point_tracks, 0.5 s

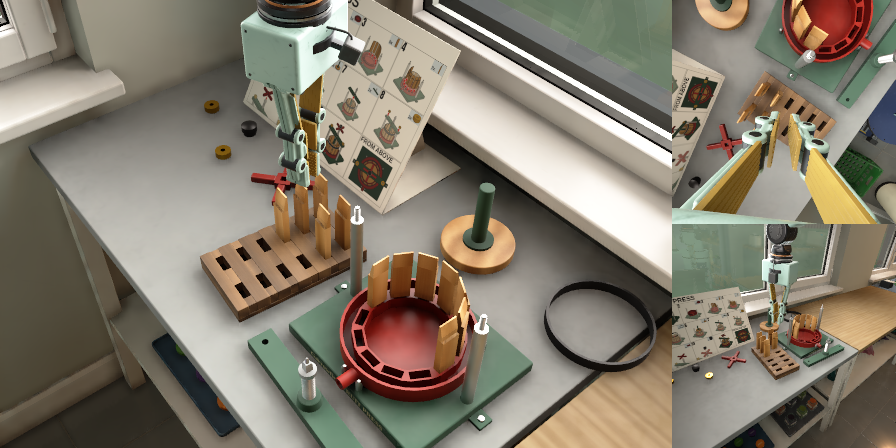R -46 -83 1065, 1 72 70, -51 60 -61, 15. Base. Camera 906, -1 -71 -71
0: (298.5, 92.5, 0.981)
1: (308.8, 157.0, 1.075)
2: (295.4, 170.9, 1.054)
base: (0.000, 0.000, 0.000)

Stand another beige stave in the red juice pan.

0: (272.6, 108.7, 1.047)
1: (288.2, 169.9, 1.138)
2: (267.9, 178.5, 1.125)
